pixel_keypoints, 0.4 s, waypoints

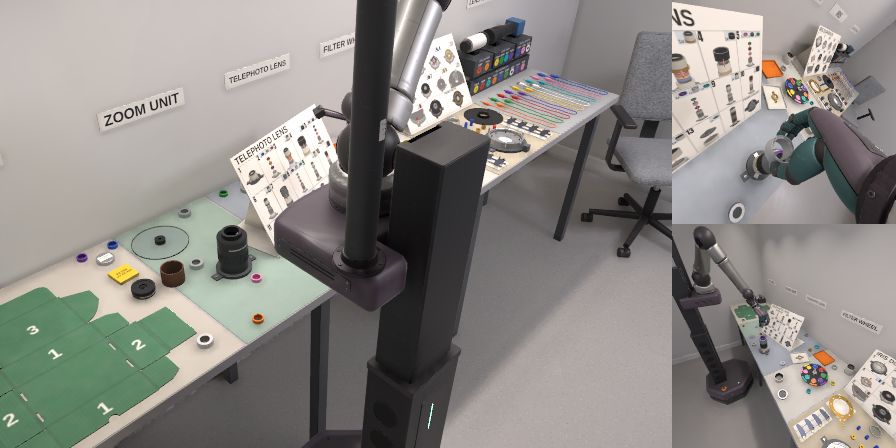R 55 -173 1699, -3 82 57, 23 -55 81, 37, tips 14 19 124, 24 71 125, 7 71 125, -10 42 56, -22 42 51. Base. Camera 1056, 3 -82 -57

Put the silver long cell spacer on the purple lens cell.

R521344499517409503520399496t503515497i498492499m500493498r500501500l500500500 B463456499
